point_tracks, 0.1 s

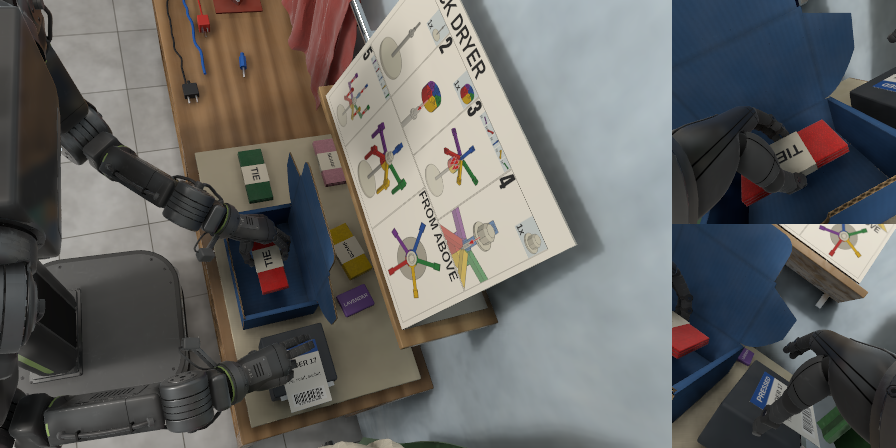R -95 222 902, 20 10 98, 91 -38 -15, 81, tips 13 -11 103, 20 89 104, 5 90 105, -9 34 56, -18 33 50. L -134 66 1014, 11 64 76, -96 26 -8, 49, tips 13 -9 104, 19 -71 106, 5 -69 106, -8 -35 47, -18 -35 43. Base. Camera 1056, 18 -40 -90
0: (256.9, 361.7, 0.785)
1: (254.8, 360.5, 0.910)
2: (306.8, 340.5, 0.895)
3: (0.013, -0.011, 0.103)
4: (0.020, 0.089, 0.104)
5: (0.005, 0.090, 0.105)
6: (-0.009, 0.034, 0.056)
7: (-0.018, 0.033, 0.050)
10: (252.2, 216.9, 0.922)
11: (249.3, 261.5, 1.011)
12: (283.5, 252.2, 1.016)
13: (0.013, -0.009, 0.104)
14: (0.019, -0.071, 0.106)
15: (0.005, -0.069, 0.106)
16: (-0.008, -0.035, 0.047)
17: (-0.018, -0.035, 0.043)
base: (0.000, 0.000, 0.000)

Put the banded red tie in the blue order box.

0: (257.0, 361.6, 0.786)
1: (254.9, 360.5, 0.910)
2: (306.9, 340.5, 0.895)
3: (0.013, -0.010, 0.103)
4: (0.019, 0.089, 0.104)
5: (0.006, 0.090, 0.105)
6: (-0.009, 0.034, 0.055)
7: (-0.018, 0.033, 0.051)
10: (261.9, 225.7, 0.974)
11: (253.3, 268.1, 1.056)
12: (279.2, 262.3, 1.068)
13: (0.013, -0.023, 0.103)
14: (0.019, -0.069, 0.106)
15: (0.005, -0.057, 0.103)
